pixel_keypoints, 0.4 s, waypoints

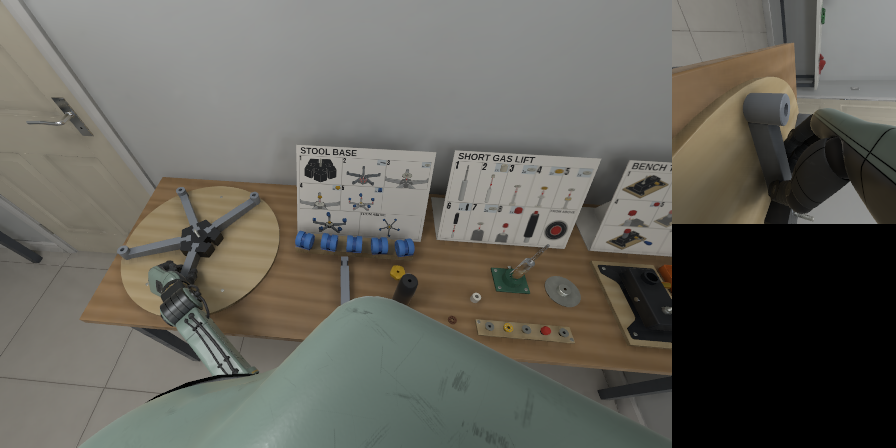R -460 147 914, 6 -24 97, -100 -6 4, 21, tips 19 33 149, 30 73 150, 8 73 150, -14 52 68. Base. Head -61 54. Camera 1625, 0 -58 -81

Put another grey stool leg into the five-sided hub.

R322594486356568487340566488t500499499i500502500m500502500r500499500 B500500500
